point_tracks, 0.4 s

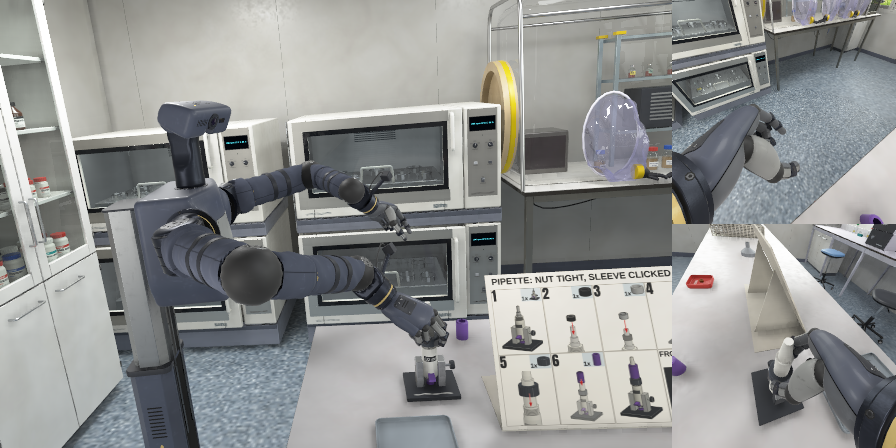R 202 244 1080, 36 73 58, 79 9 -61, 32, tips 15 22 124, 24 69 125, 6 71 125, -9 40 59, -21 40 53. L 207 26 1467, 61 79 1, -33 27 -91, 32, tips 15 -14 125, 15 -79 126, 6 -44 74, -9 -41 66, -21 -39 59. Base. Camera 1554, -8 -96 -25
0: (412.7, 299.5, 1.011)
1: (416.8, 332.2, 1.096)
2: (438.4, 337.8, 1.064)
3: (0.015, 0.022, 0.124)
4: (0.024, 0.069, 0.125)
5: (0.006, 0.071, 0.125)
6: (-0.009, 0.040, 0.059)
7: (-0.021, 0.040, 0.053)
10: (380.2, 199.8, 1.465)
11: (403.1, 234.4, 1.443)
12: (406.6, 229.5, 1.490)
13: (0.015, -0.014, 0.125)
14: (0.015, -0.079, 0.126)
15: (0.006, -0.044, 0.074)
16: (-0.009, -0.041, 0.066)
17: (-0.021, -0.039, 0.059)
base: (0.000, 0.000, 0.000)

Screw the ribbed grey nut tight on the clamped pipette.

0: (399.8, 293.7, 1.048)
1: (425.1, 331.4, 1.099)
2: (430.3, 339.4, 1.062)
3: (0.016, 0.036, 0.122)
4: (0.023, 0.063, 0.124)
5: (0.006, 0.066, 0.124)
6: (-0.010, 0.042, 0.056)
7: (-0.021, 0.040, 0.052)
10: (380.5, 200.0, 1.466)
11: (403.3, 234.6, 1.443)
12: (406.8, 229.6, 1.491)
17: (-0.021, -0.040, 0.058)
base: (0.000, 0.000, -0.001)
